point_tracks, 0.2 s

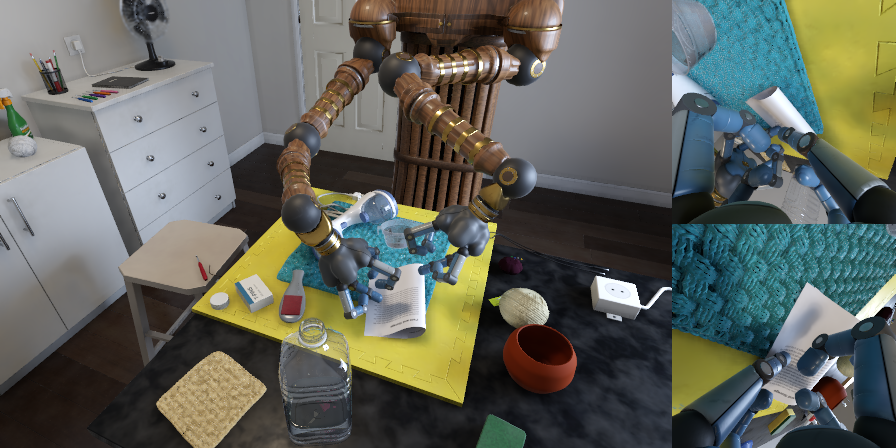R 96 171 955, 60 68 42, 73 -24 -64, 14, tips 0 0 179, 34 0 132, 0 34 132, -34 0 132. L 205 104 948, -55 70 46, 83 44 33, 15, tips 0 1 179, 34 0 132, 0 -34 132, -34 0 132. Camera 1468, -3 -82 -57
0: (346.1, 262.8, 0.904)
1: (370.2, 296.3, 0.965)
2: (381.7, 294.4, 0.944)
3: (0.000, 0.000, 0.179)
4: (0.034, 0.000, 0.132)
5: (0.000, 0.034, 0.132)
6: (-0.034, 0.000, 0.132)
10: (457.9, 232.1, 0.893)
11: (428.3, 270.3, 0.954)
12: (416.8, 264.2, 0.942)
13: (0.000, 0.001, 0.179)
14: (0.034, 0.000, 0.132)
15: (0.000, -0.034, 0.132)
16: (-0.034, 0.000, 0.132)

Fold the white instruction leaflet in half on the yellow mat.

0: (346.0, 263.8, 0.905)
1: (368.7, 297.3, 0.970)
2: (382.7, 295.1, 0.943)
3: (0.000, -0.007, 0.182)
6: (-0.035, 0.000, 0.132)
10: (461.6, 244.6, 0.851)
11: (430.4, 283.6, 0.912)
12: (418.4, 277.4, 0.901)
14: (0.034, -0.001, 0.133)
15: (0.000, -0.035, 0.132)
